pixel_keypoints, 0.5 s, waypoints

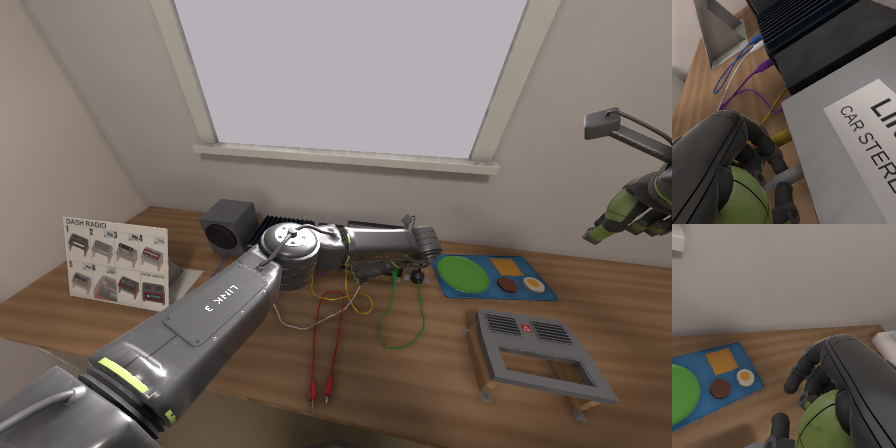R 420 15 366, 0 67 74, 82 -42 38, 10, tips 17 29 107, 17 65 108, 6 43 74, -10 40 66, -22 39 59. L 74 152 645, -8 69 72, 99 16 -4, 0, tips 16 -36 106, 19 -57 108, 6 -44 63, -10 -42 56, -22 -42 51. Base. Head 11 38. Camera 1271, 0 -79 -61

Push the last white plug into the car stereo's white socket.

R838420494t500500500i500499500m500500500r500500500l501500500 L534531522531570520521568520t505478486i504522484m500500500r501501501l501500500
